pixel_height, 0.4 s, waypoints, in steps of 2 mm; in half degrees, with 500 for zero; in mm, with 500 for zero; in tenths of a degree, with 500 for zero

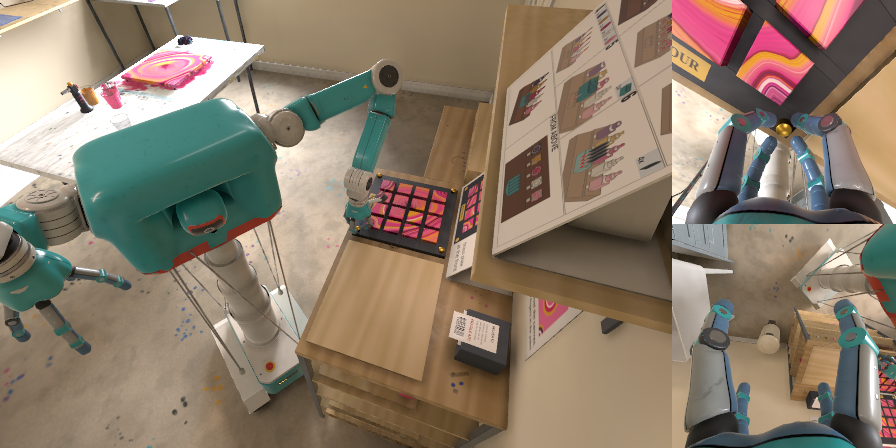R -422 468 237, 0 100 1, 83 -1 56, 126, tips 0 -73 123, 72 0 123, 0 72 123, -72 0 123. L 38 893 739, 1 100 2, 88 0 -48, 27, tips 0 20 123, 20 0 123, 0 -20 123, -20 0 123. Base. Camera 1781, -3 76 64, 100 4 0

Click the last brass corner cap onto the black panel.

R075308656 L361216471t500500500i501500501m500500500r499500500 B500500500
